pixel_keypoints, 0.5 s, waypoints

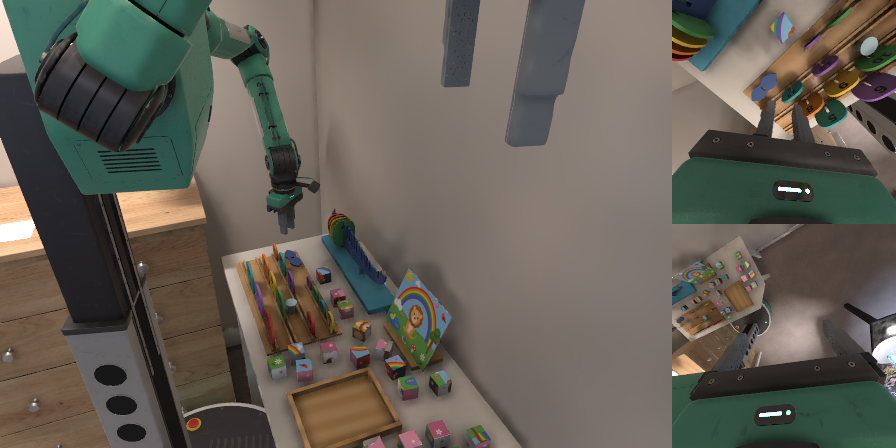R 97 -85 309, 2 86 52, 11 51 -85, 110. L -140 9 1385, 2 86 51, -49 46 -74, 25. Base. Camera 889, -2 -86 -52

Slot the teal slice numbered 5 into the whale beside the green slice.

R683074499617266500694354500 L408481468404539475420534463 B500500500
